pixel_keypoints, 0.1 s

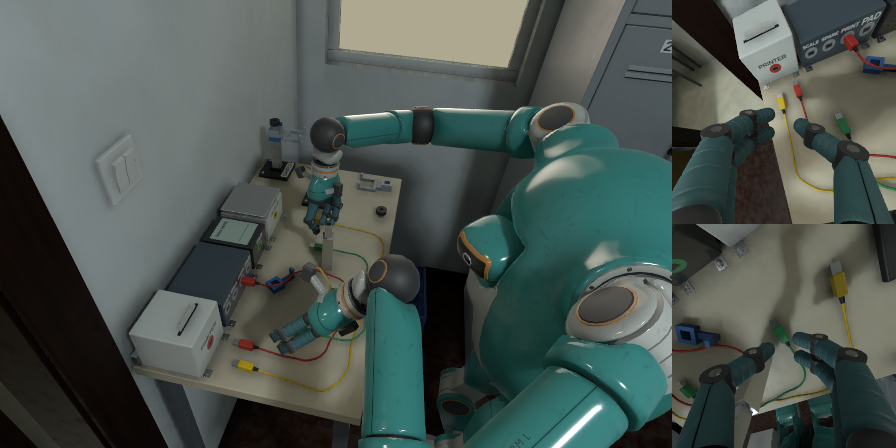R -34 2 1026, -7 79 61, 59 -46 66, 20, tips 0 -19 146, 12 17 146, -12 18 147. L -81 184 731, -69 45 57, 48 -31 82, 20, tips 0 19 146, 12 -18 147, -12 -18 147. Base. Camera 745, 4 -76 -65

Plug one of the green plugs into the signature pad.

R487443505478512503491498507t500497500i500504500m500503500 L500624500459650503444670497t500500500i500500500m500500500 B500500500
